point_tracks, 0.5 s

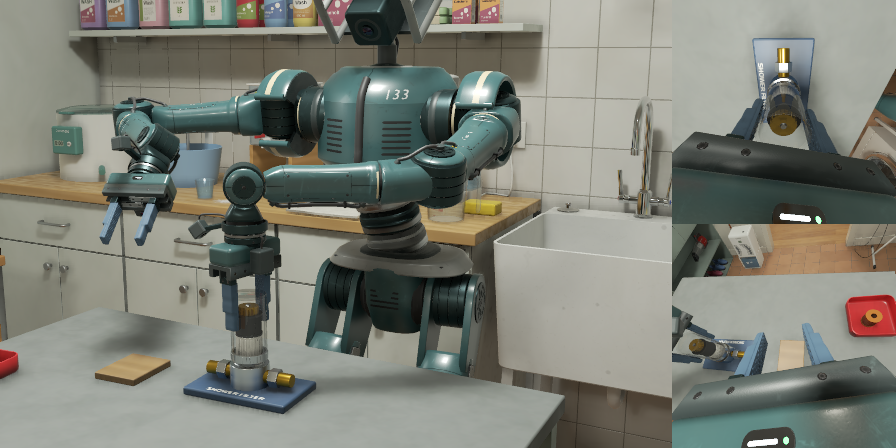R -349 20 1412, -15 77 -61, -98 -3 20, 50. L -137 144 1331, 1 98 19, 63 -16 76, 56. Base. Camera 528, 0 -98 -20
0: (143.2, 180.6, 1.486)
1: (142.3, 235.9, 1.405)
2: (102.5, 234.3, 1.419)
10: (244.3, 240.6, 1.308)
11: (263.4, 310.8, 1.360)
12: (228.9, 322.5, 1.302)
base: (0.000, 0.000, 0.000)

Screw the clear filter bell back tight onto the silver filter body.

0: (143.2, 180.7, 1.486)
1: (142.2, 235.9, 1.406)
2: (102.5, 234.4, 1.419)
10: (245.0, 240.7, 1.308)
11: (268.2, 316.1, 1.333)
12: (225.6, 316.8, 1.331)
